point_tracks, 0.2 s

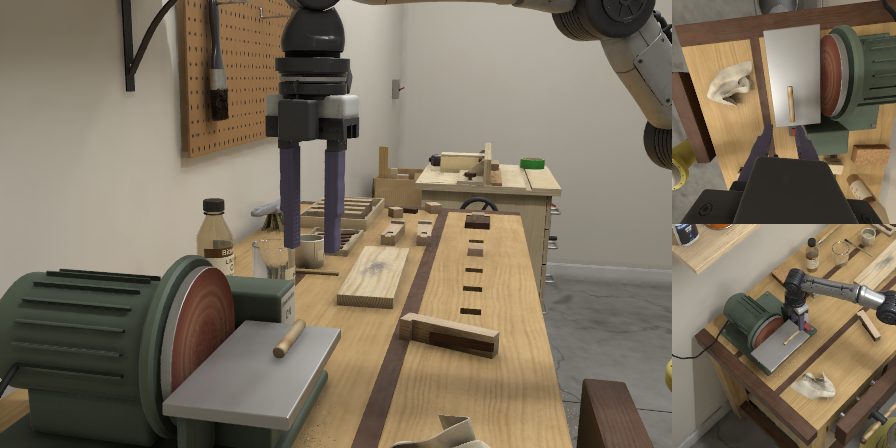R -24 13 674, -1 98 22, -92 -10 39, 32. Camera 358, 1 -98 -21
0: (311.4, 112.8, 0.648)
1: (335.3, 239.3, 0.664)
2: (287.5, 233.8, 0.684)

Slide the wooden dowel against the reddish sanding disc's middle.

0: (295.0, 151.8, 0.647)
1: (320.5, 276.8, 0.665)
2: (270.3, 272.2, 0.679)
